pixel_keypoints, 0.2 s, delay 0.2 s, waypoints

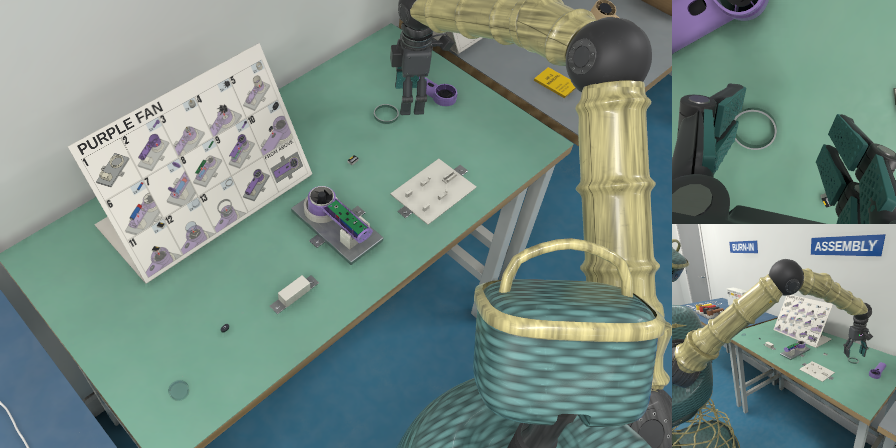R 162 -283 1613, -1 61 79, 8 79 -61, 75. Base. Camera 1189, 0 -61 -79

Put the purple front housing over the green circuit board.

R590215532592259529577300531 B500500500
